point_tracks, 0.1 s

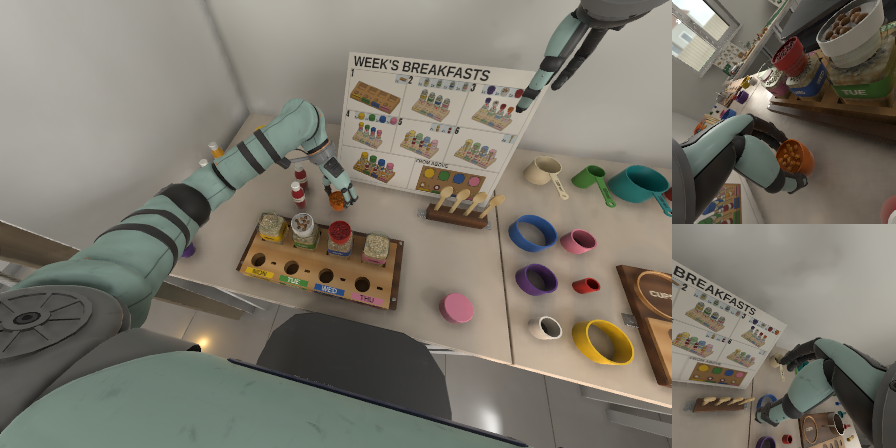R 264 -175 291, 3 49 87, 75 -59 30, 63, tips 12 1 105, 18 77 106, 3 77 105. L 6 -66 580, 3 48 87, -79 -52 32, 40, tips 13 -12 105, 18 -65 105, 3 -64 105. Base. Head 13 52. Camera 1324, -4 -48 -87
0: (648.5, -58.0, 0.186)
1: (522.8, 102.0, 0.278)
2: (553.1, 75.8, 0.303)
3: (0.012, 0.001, 0.105)
4: (0.018, 0.077, 0.106)
5: (0.003, 0.077, 0.105)
10: (336.1, 164.7, 0.475)
11: (328.4, 192.1, 0.589)
12: (346.8, 203.4, 0.570)
13: (0.013, -0.012, 0.105)
14: (0.018, -0.065, 0.105)
15: (0.003, -0.064, 0.105)
base: (0.000, 0.000, 0.000)
head: (0.227, 0.911)

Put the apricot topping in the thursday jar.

0: (648.8, -58.0, 0.186)
1: (523.0, 102.1, 0.278)
2: (553.3, 75.9, 0.303)
10: (345.5, 159.0, 0.430)
11: (338.6, 190.9, 0.542)
12: (352.6, 201.2, 0.526)
13: (0.013, -0.026, 0.103)
14: (0.017, -0.055, 0.104)
15: (0.004, -0.059, 0.104)
